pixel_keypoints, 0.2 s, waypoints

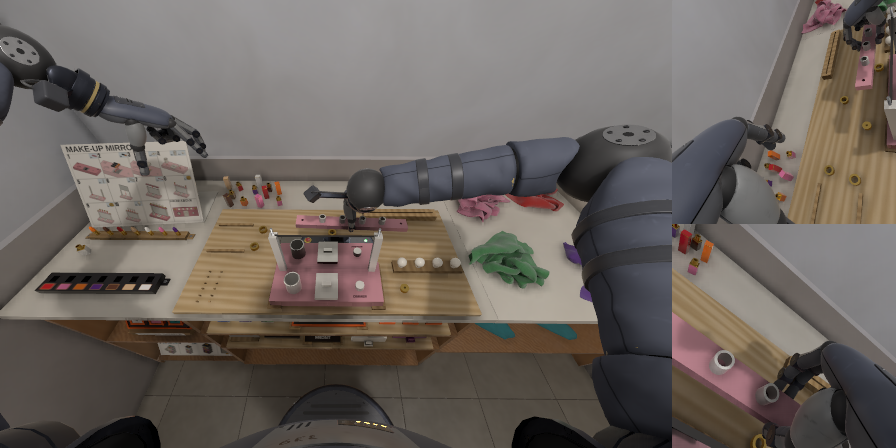R 41 -8 613, 0 67 74, 0 -74 67, 30, tips 15 23 124, 24 67 125, 6 67 125, -10 43 55, -22 42 51. L -355 -141 493, 0 67 74, -77 48 -43, 96, tips 16 13 123, 24 -106 124, 6 -106 125, -10 -40 66, -21 -39 59. Base. Head 0 48. Camera 1455, 0 -67 -74

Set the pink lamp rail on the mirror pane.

R502434411501499431501484418t501512498i499495499m500493498r500501500l500500500 L304316499t500499500i500500500m500500500r500500500l500500500
